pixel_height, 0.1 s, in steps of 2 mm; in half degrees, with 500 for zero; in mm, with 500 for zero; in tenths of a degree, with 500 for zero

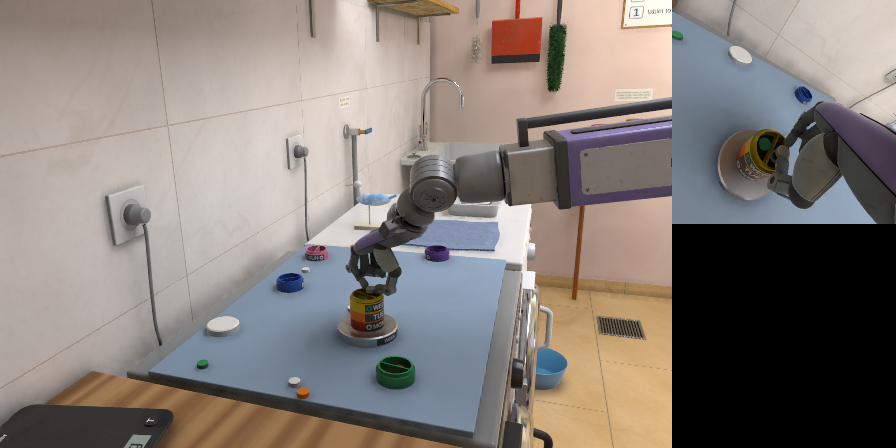R 48 376 850, 0 100 -1, -70 1 72, 2, tips 17 32 104, 18 64 105, 7 35 80, -9 30 73, -18 31 65. Base. Camera 1307, -1 28 96, 100 4 0

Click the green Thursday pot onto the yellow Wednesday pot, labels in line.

R372292465500500500503t500498500i500502500m500500501r500500499l501500500 B500500500
